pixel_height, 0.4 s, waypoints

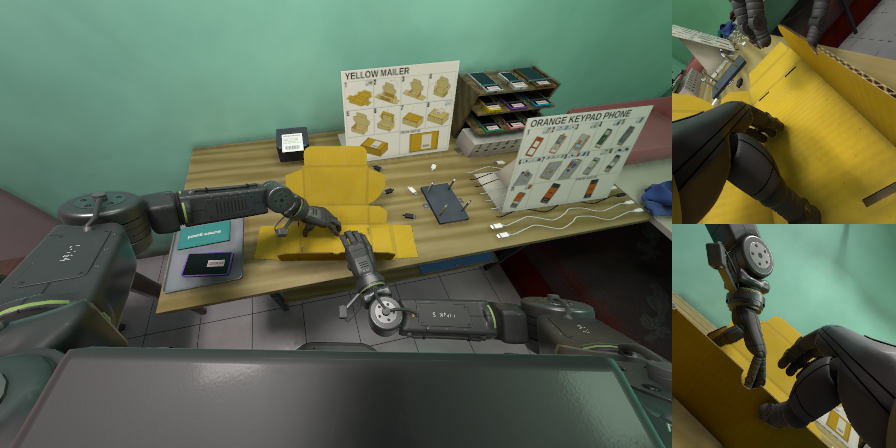R 26 532 271, -23 67 70, -21 -74 64, 42, tips 13 12 104, 17 66 105, 3 66 105, -10 66 102, -23 68 91. L -44 595 349, 3 100 1, -100 3 -7, 81, tips 12 11 102, 18 -89 104, 3 -90 105, -10 -90 102, -23 -87 86. Base. Head 1 57. Camera 608, 0 84 54, 100 0 0

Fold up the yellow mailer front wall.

R344232067488512496487t504513498i500500500m500500500r500500500l500500500 L321235004499500501500t502495502i500500500m500498501r500500500l500499499 B500500500 E499500
